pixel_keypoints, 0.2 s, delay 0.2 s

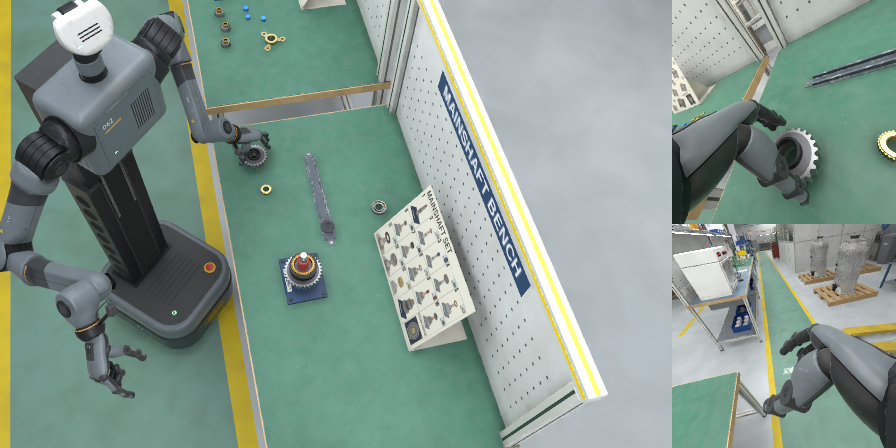R -474 354 1511, 62 47 63, -25 88 -41, 48, tips 17 2 124, 28 90 125, 6 44 75, -13 40 66. L -286 -250 2270, 2 54 84, -72 59 -36, 96, tips 17 12 122, 29 -102 125, 6 -107 124, -13 -40 67. Base. Camera 1922, 6 -48 -87

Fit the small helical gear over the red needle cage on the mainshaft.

R254698500303701501292747499t500500500i500500500m500500500r500500500 L414363506406410506431383506t500500500i500496499m500500500r500500500 B500500500
